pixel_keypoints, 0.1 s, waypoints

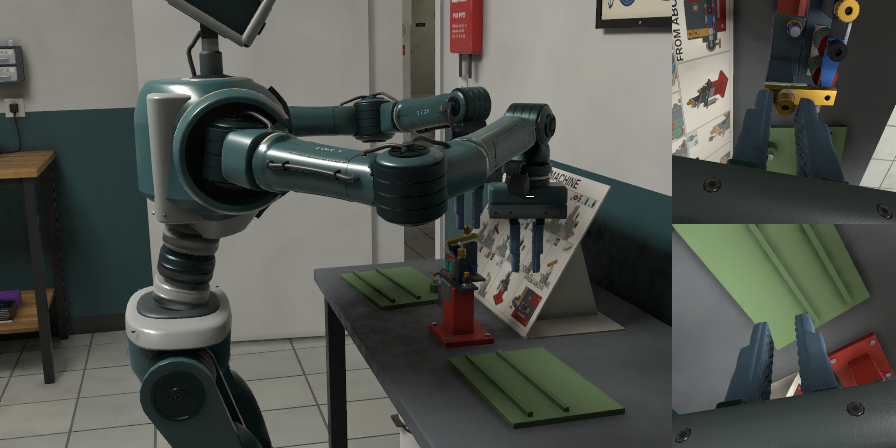R 285 59 1268, 3 98 20, -99 0 14, 18. L 237 -4 1514, 3 97 23, -100 4 -8, 18. Base. Camera 1379, -3 -98 -22

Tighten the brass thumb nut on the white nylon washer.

R689439501700557500674556501 L631399502625498501635498500 B500500500
